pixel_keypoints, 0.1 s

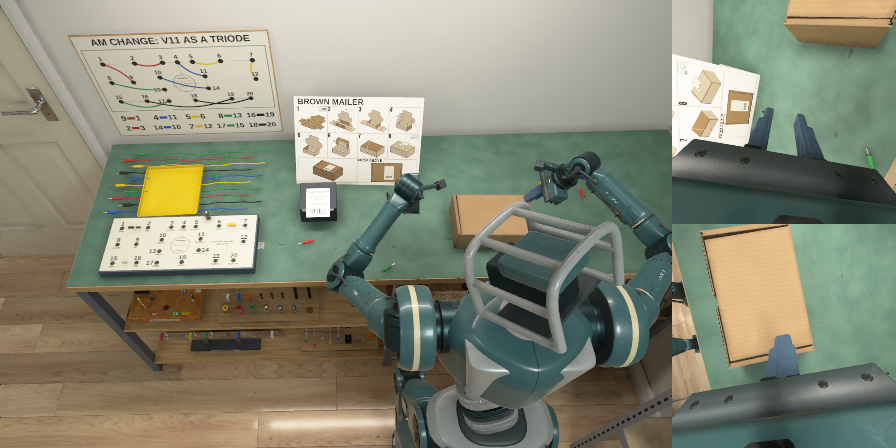R 586 -80 1518, -40 38 83, 1 -91 42, 0. L 230 -77 1503, 20 8 98, -1 100 -8, 30. Base. Camera 1360, -2 -57 -82

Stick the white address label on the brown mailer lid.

R721433500 L556440512558459512558434511 B500500500
